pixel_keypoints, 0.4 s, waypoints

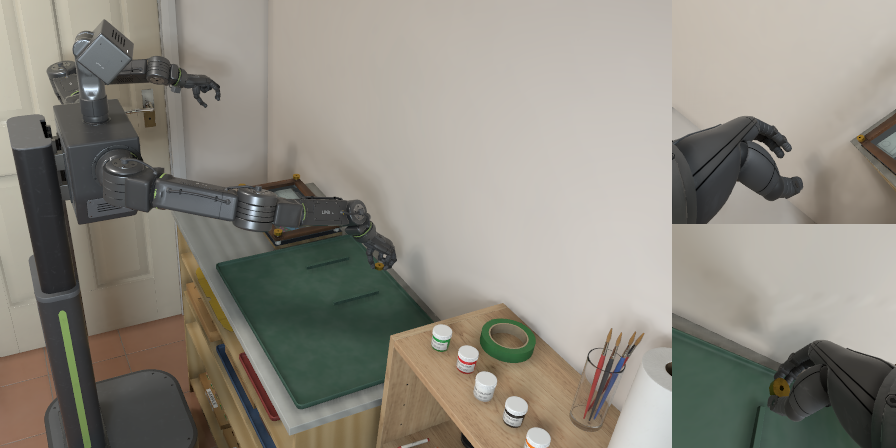R 120 114 1883, -6 85 52, 99 -1 13, 18, tips 13 23 104, 20 53 106, 5 54 105, -8 36 47, -18 35 43. L -409 -403 2226, 31 67 67, -80 57 -20, 33, tips 13 -16 104, 20 -62 106, 5 -62 105, -8 -34 56, -18 -33 50. Base. Camera 2000, 6 -85 -52

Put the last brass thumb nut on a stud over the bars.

R546505500537560501546560499t501511497i499494498m500494498r500500500l500500500 L359270500367322500383308501t500500500i500500500m500500500r500500500l500500500 B499586501
